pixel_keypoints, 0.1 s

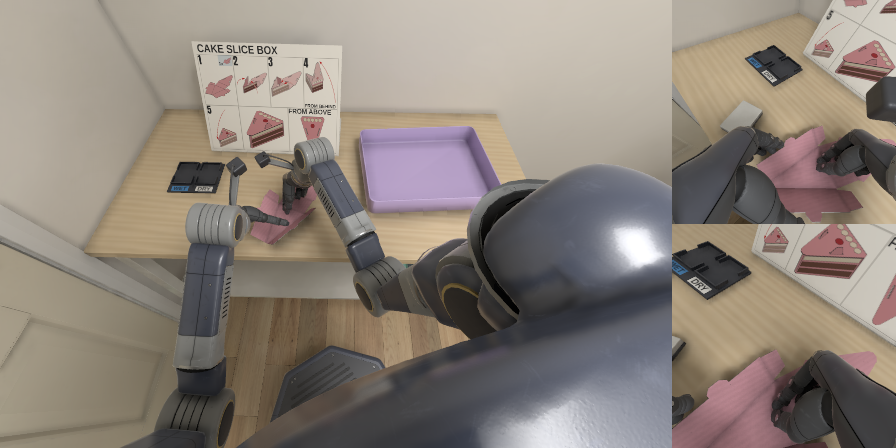R -140 -48 764, -26 80 54, -24 -60 77, 0, tips 14 34 124, 19 44 123, 6 43 70, -10 41 63, -21 39 57. L -169 -13 654, 53 9 85, 83 16 -53, 96, tips 15 12 123, 21 -105 124, 4 -106 125, -12 -111 121, -27 -102 103. Base. Camera 633, 0 -53 -85

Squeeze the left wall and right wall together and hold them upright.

R457420507451481501450473510t500504499i500511502m500500500r500500501l501500500 L389494502446507520410491502t500500500i500500500m500499500r500504501l499498499 B500500500
